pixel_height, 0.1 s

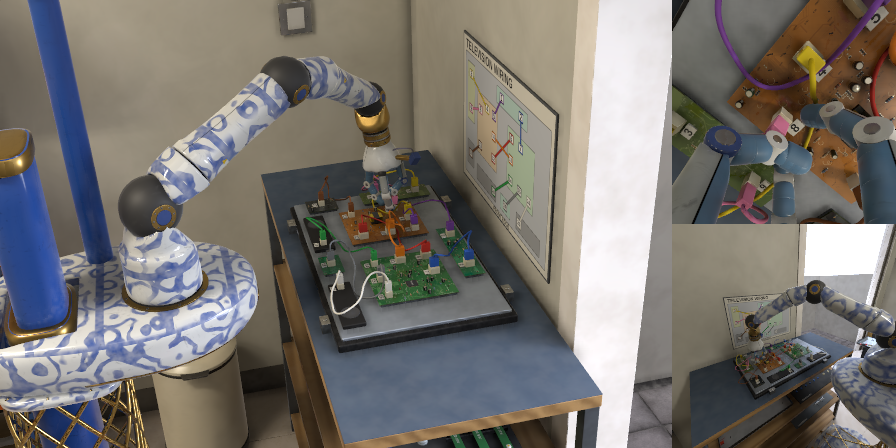R 61 998 1878, 16 99 -3, -90 13 -41, 25, tips 0 12 117, 21 12 147, -21 12 146. Base. Camera 1053, -3 49 87, 100 6 0

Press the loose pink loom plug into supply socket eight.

R391202051499498500506t500511493i500500500m500500500 B500500500
